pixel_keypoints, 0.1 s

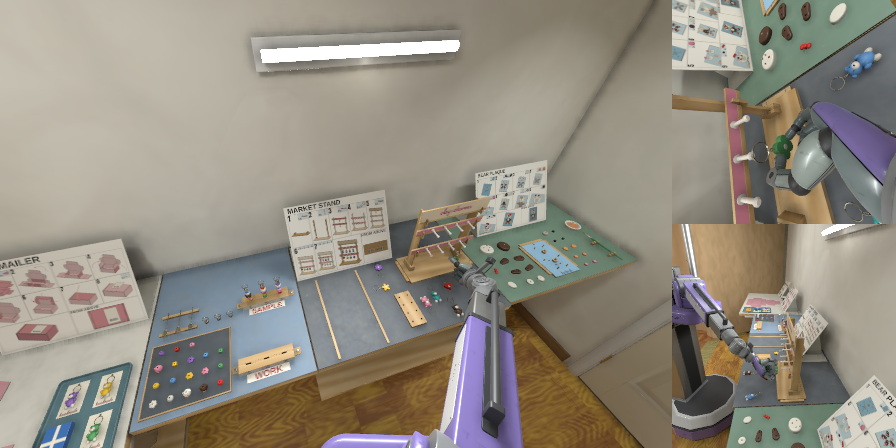R 459 141 1033, -44 -48 76, 67 38 63, 8, tips 18 27 104, 18 67 105, 6 33 78, -9 29 70, -18 31 63. Base. Camera 876, 0 -75 -66

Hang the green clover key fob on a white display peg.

R637578509612548511614549503t500501500i500498499m500500500r500500499l501500501 B500500500
